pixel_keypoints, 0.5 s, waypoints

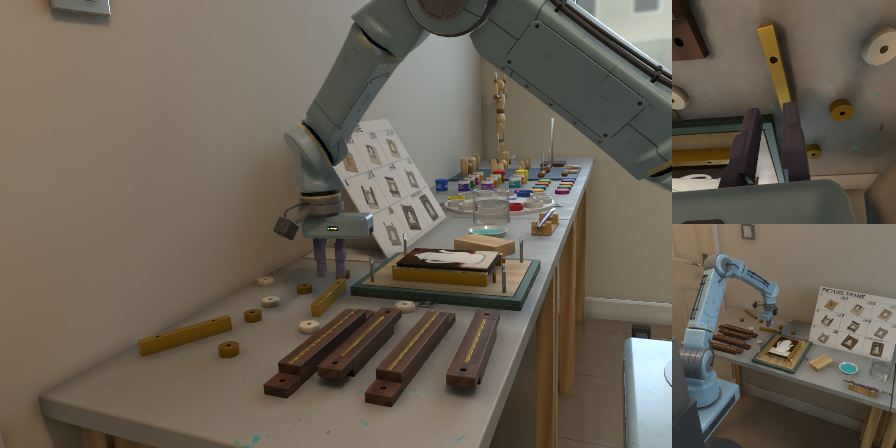R -17 70 879, 7 98 20, -94 0 34, 20. Base. Camera 304, -7 -98 -20

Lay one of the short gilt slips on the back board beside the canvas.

R483481517500592518477591517 B500500500
